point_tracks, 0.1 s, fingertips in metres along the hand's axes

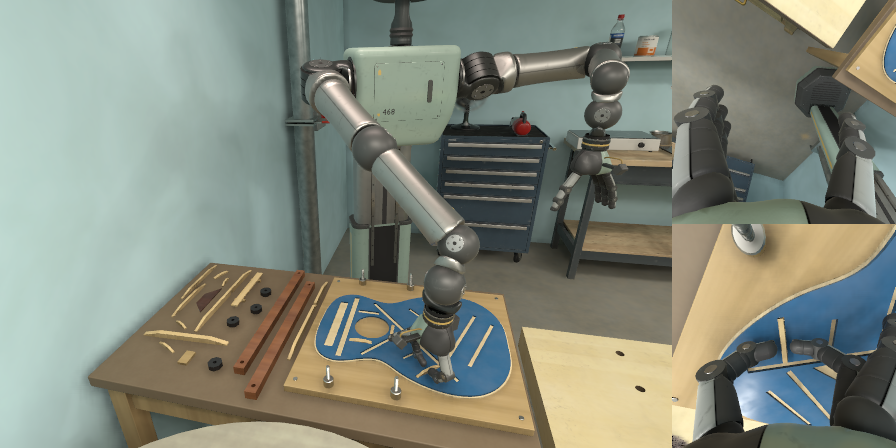R 196 315 849, -3 87 49, -46 -45 77, 13, tips 0 -16 128, 23 102 129, 0 14 131, -23 103 129. L 656 -57 1050, 3 91 41, -98 10 -14, 126, tips 0 76 145, 23 -74 147, 0 -74 147, -23 -74 147. Base. Camera 670, -3 -91 -41
0: (434.3, 327.9, 0.790)
1: (430.7, 374.5, 0.837)
2: (421.0, 363.3, 0.862)
3 thumb: (0.000, -0.016, 0.128)
4 index: (0.023, 0.102, 0.129)
5 middle: (0.000, 0.014, 0.131)
6 ring: (-0.023, 0.103, 0.129)
10: (590.8, 157.9, 1.000)
11: (555.5, 204.4, 1.040)
12: (604.3, 199.3, 1.061)
13 thumb: (0.000, 0.076, 0.145)
14 index: (0.023, -0.074, 0.147)
15 middle: (0.000, -0.074, 0.147)
16 ring: (-0.023, -0.074, 0.147)
base: (0.000, 0.000, 0.000)

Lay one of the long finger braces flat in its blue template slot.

0: (435.5, 328.3, 0.788)
1: (431.5, 374.6, 0.836)
2: (421.8, 363.3, 0.861)
3 thumb: (0.000, -0.017, 0.129)
10: (590.7, 157.9, 1.000)
11: (555.4, 204.4, 1.039)
12: (604.3, 199.3, 1.061)
